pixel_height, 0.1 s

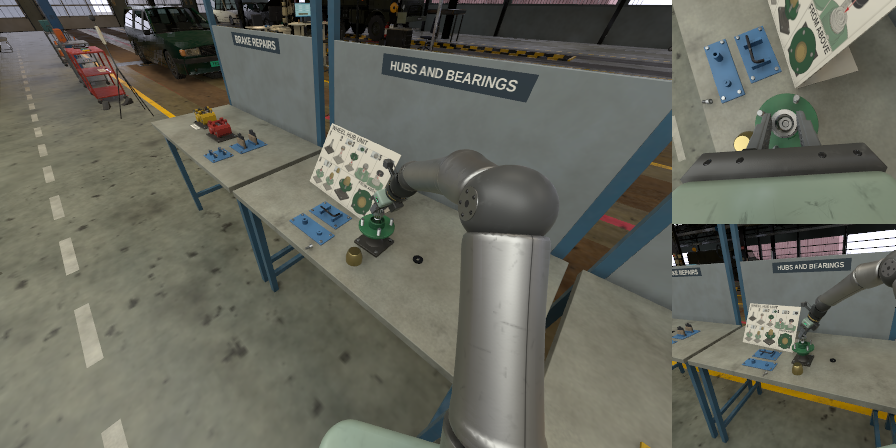R 145 529 677, -25 84 48, 89 0 46, 35. Camera 698, 0 66 75, 100 0 0

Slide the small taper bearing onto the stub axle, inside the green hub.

R378208167500500500490
